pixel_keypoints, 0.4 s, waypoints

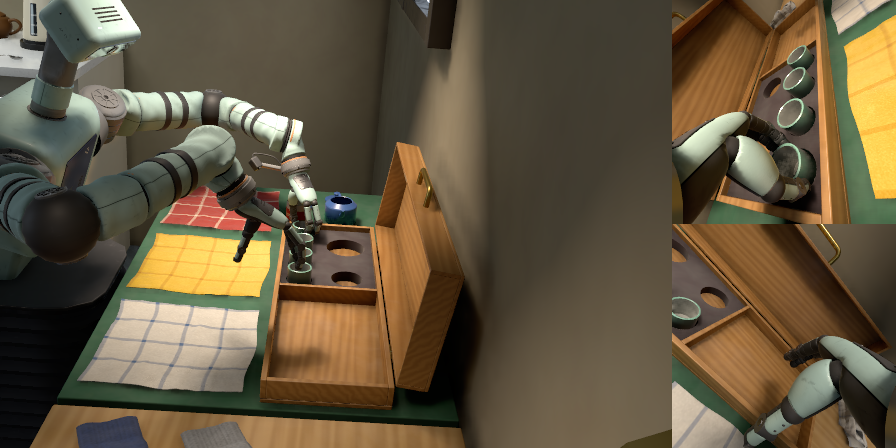R -111 57 1228, -8 91 40, 100 7 4, 81, tips 13 -10 103, 18 89 104, 3 90 105. L -73 8 1606, -8 92 40, -60 -36 72, 38, tips 13 -13 104, 17 -63 105, 3 -65 105. Base. Camera 1483, 8 -91 -40

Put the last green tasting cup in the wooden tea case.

R435449500 L468426500457497502474512499t500502500i500497500m500498500 B500500500
